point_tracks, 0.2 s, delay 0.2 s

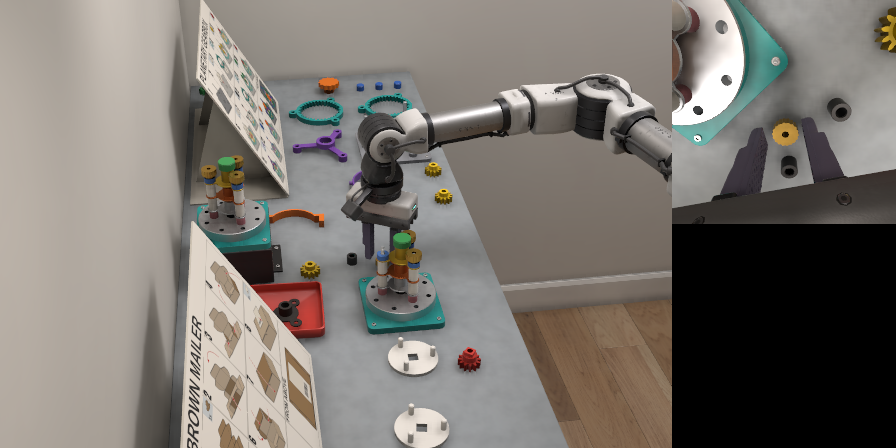R 79 50 1571, 3 83 55, -91 -20 35, 34. Base. Camera 1740, -3 -83 -55
0: (380.9, 192.8, 1.505)
1: (395.6, 255.7, 1.562)
2: (366.4, 249.0, 1.580)
base: (0.000, 0.000, 0.000)

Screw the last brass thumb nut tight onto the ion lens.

0: (380.9, 200.0, 1.513)
1: (395.5, 262.3, 1.569)
2: (366.4, 255.6, 1.588)
